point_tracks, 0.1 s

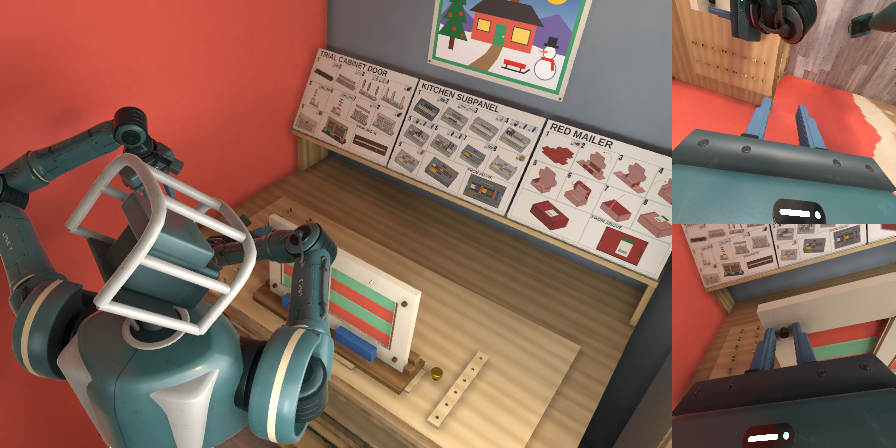R -168 23 1442, 60 -26 76, 78 40 -48, 24. L -391 -59 1224, 4 63 78, -63 62 -47, 36. Base. Camera 1154, 3 -80 -61
0: (238.0, 245.0, 1.351)
1: (265.3, 228.5, 1.452)
2: (277.5, 235.3, 1.431)
10: (144.1, 158.4, 1.131)
11: (151.3, 204.4, 1.211)
12: (170.6, 189.6, 1.237)
base: (0.000, 0.000, 0.000)

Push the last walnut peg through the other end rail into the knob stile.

0: (236.4, 246.1, 1.347)
1: (263.9, 229.4, 1.449)
2: (276.0, 236.2, 1.427)
10: (144.3, 158.4, 1.131)
11: (151.4, 204.4, 1.211)
12: (170.7, 189.6, 1.237)
